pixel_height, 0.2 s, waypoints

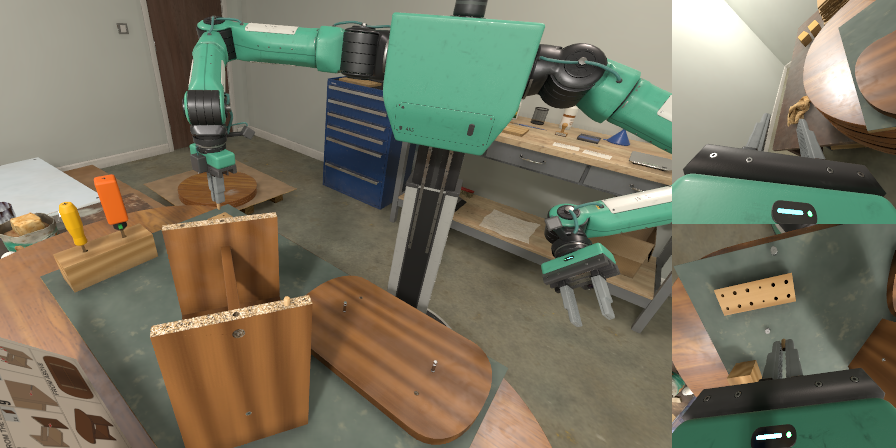R -258 403 747, 1 100 0, 75 0 -66, 6. L 464 420 428, -20 29 -94, -51 78 35, 40. Base. Camera 772, 3 53 85, 100 -6 0

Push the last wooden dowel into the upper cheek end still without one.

R212193398500500500494 L589314352500500500500 B500500500
